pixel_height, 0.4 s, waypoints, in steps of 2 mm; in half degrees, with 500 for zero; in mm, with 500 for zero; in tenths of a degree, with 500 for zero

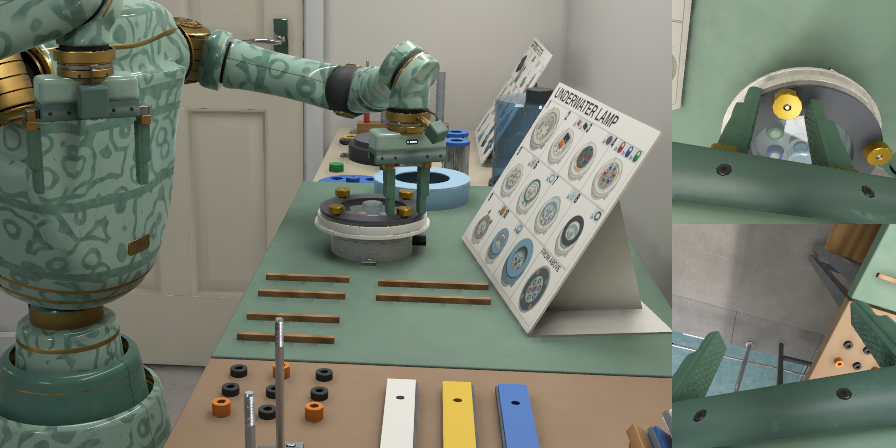R -287 282 1159, -1 100 0, 91 1 41, 110. L 110 411 1514, 0 100 0, -97 0 -23, 40. Base. Camera 1319, 0 28 96, 100 0 0

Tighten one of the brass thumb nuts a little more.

R091176519 L400191465500445500500 B500500500
